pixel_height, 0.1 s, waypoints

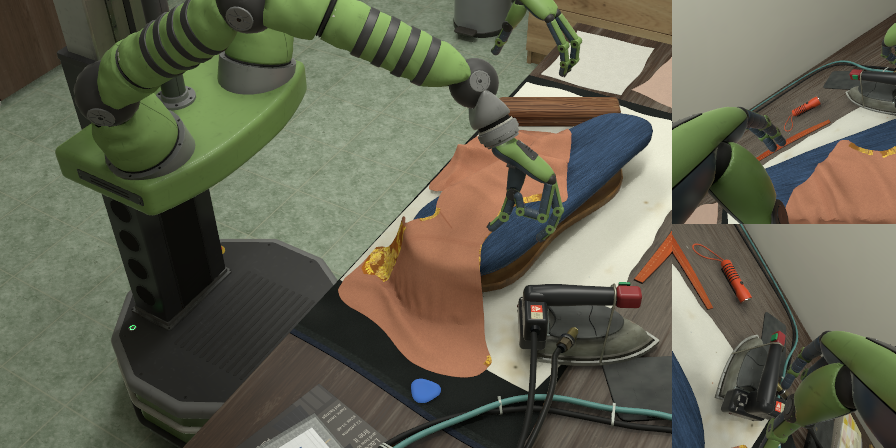R 228 991 1104, -17 93 -33, 92 4 -38, 42, tips 16 1 145, 15 80 144, 6 34 80. L 296 880 1447, 0 100 0, -82 0 57, 118, tips 15 27 141, 23 -110 144, 6 -110 144. Camera 1199, -5 66 75, 100 7 0

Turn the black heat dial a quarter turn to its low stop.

R529235184499499500499t500500500i500500500m500500500 L529058319
